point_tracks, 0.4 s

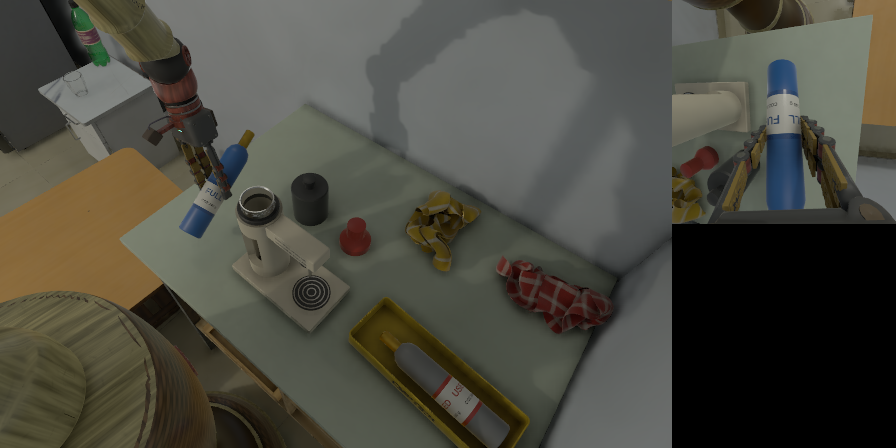R -263 -83 899, 12 73 67, -77 -35 53, 51. Camera 801, 2 -58 -81
0: (195.8, 137.0, 0.819)
1: (225.2, 189.9, 0.880)
2: (205.3, 180.2, 0.918)

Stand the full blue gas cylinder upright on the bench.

0: (182.9, 135.8, 0.807)
1: (222.6, 182.5, 0.874)
2: (209.4, 172.9, 0.913)
